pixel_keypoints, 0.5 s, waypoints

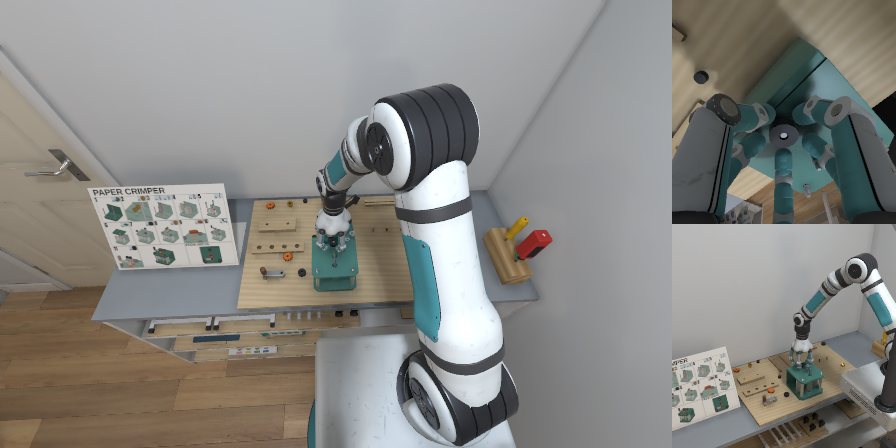R -8 54 902, 0 65 76, -14 75 -64, 37, tips 0 -27 146, 25 -8 146, 15 21 147, -16 21 147, -25 -8 146. Base. Camera 905, 0 -59 -81

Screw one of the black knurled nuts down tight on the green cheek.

R496487500500516495494531507t500507500i493501500m495493500r505494500l507502500 B500500500
